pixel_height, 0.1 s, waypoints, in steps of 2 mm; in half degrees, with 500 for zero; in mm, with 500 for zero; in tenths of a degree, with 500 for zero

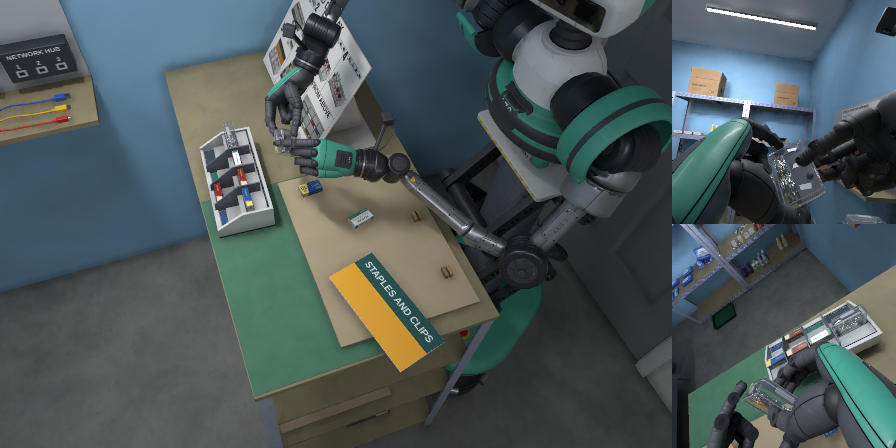R -82 848 822, 13 51 -85, -86 49 16, 19, tips 15 29 124, 24 63 125, 6 63 125, -10 42 56, -22 42 51. L -69 861 794, -86 32 40, 50 71 50, 53, tips 15 -1 124, 15 -93 126, 6 -44 70, -10 -40 61, -21 -39 56. Base. Camera 1926, 2 82 57, 100 -3 0

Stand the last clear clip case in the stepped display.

R285128541500500500486t501511496i499494498m500494498r500500500l500500500 L300147535499501499501t500500500i500500500m500500503r500500502l500500502 B500500500
